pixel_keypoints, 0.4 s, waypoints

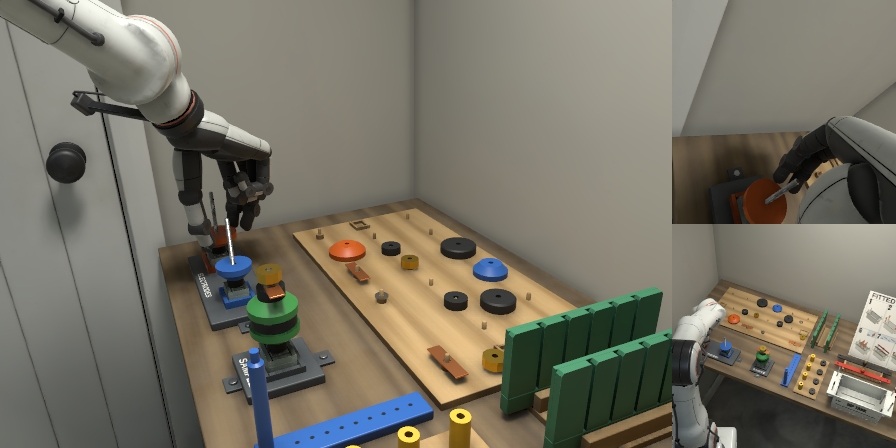R -168 4 813, 6 92 39, 41 -38 83, 60, tips 21 26 177, 34 107 178, 9 107 178, -14 57 94, -30 56 84. Camera 1228, -5 -92 -38

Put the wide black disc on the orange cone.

R475390425462529436499502422t500500500i500501500m500500500l500499501
